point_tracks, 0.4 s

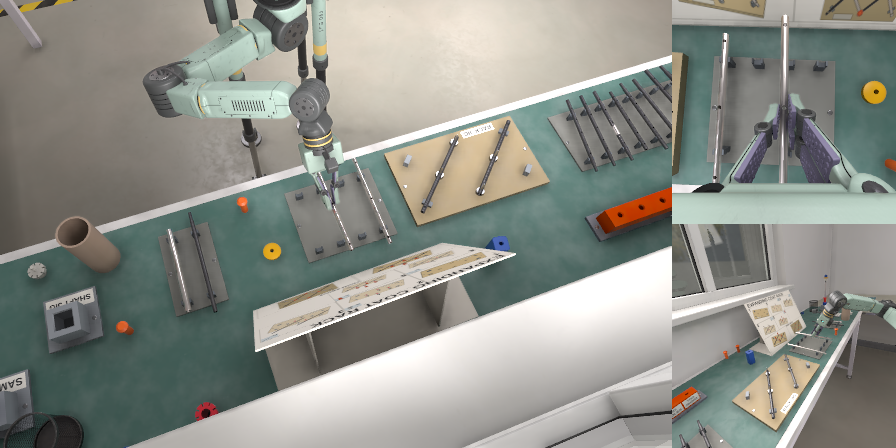R -12 -60 1140, 17 78 61, -93 33 -17, 10. Base. Camera 1094, 2 -41 -91
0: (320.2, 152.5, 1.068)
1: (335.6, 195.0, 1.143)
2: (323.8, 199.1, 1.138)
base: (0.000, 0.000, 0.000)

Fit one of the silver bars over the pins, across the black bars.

0: (345.8, 133.1, 1.035)
1: (363.8, 175.0, 1.113)
2: (357.0, 179.6, 1.108)
